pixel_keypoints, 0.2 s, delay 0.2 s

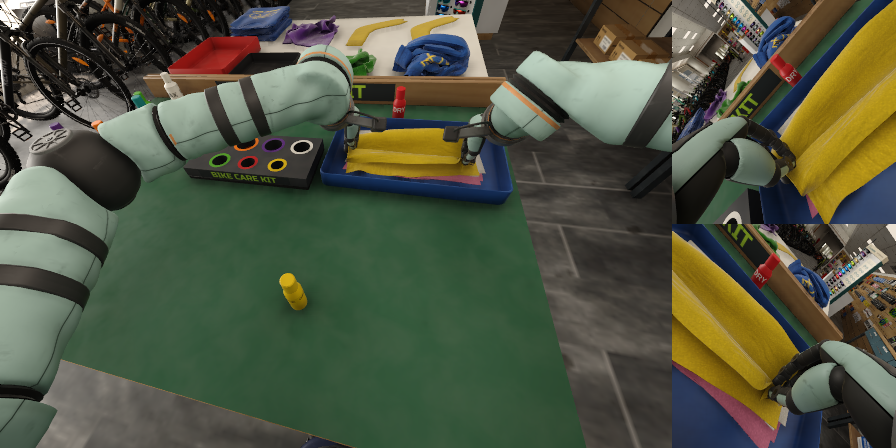R 245 -119 480, 10 56 82, 21 -82 53, 0, tips 16 39 103, 18 53 104, 4 41 105. L 31 -156 530, 10 56 82, -21 82 -54, 0, tips 16 -46 100, 18 -52 104, 4 -37 103. Base. Camera 358, -9 -61 -79

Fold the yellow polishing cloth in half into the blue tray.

R657312494631413492630398498t497491501i500497501m500508500 L510301496512393493515380500t497516504i500503501m500489503 B500500500
